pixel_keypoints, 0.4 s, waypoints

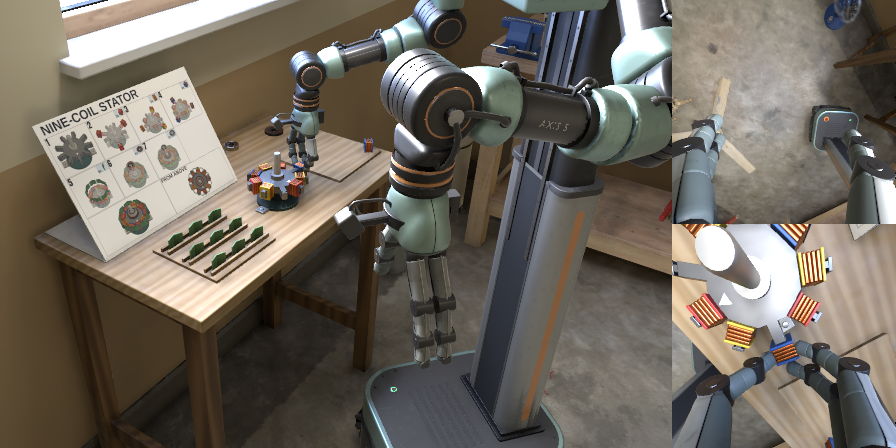R -79 -147 1621, -7 82 57, -48 -53 70, 15, tips 0 -17 145, 12 19 147, -12 10 144. L 75 85 718, -3 84 55, -29 -53 80, 126, tips 0 75 145, 12 -74 147, -12 -74 147. Base. Camera 835, 4 -84 -54

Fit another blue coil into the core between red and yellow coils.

R466342496466413499462407493t500506499i500488496m500500500 L580475500545558500596686500 B500500500
